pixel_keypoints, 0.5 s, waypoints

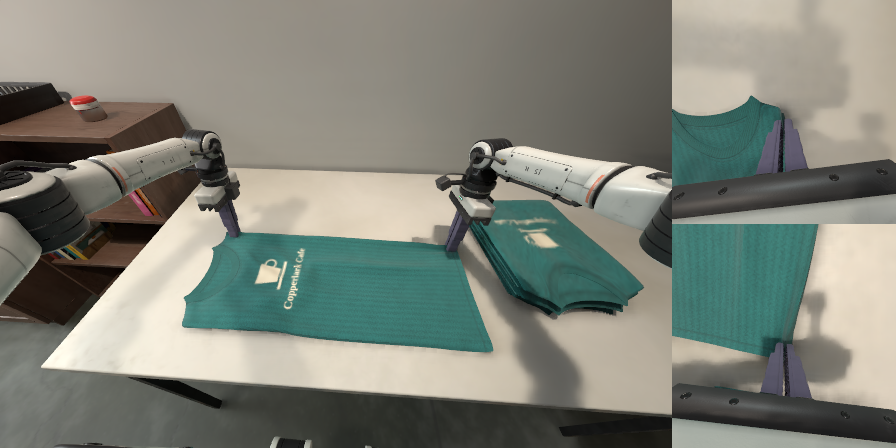R 323 60 628, -1 80 60, 7 -59 80, 4. L -302 23 667, 0 78 62, 7 -62 78, 4. Base. Camera 508, 0 -71 -70

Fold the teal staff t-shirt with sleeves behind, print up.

R630473493617537479611516518 L385456494402498512395514487 B500500500
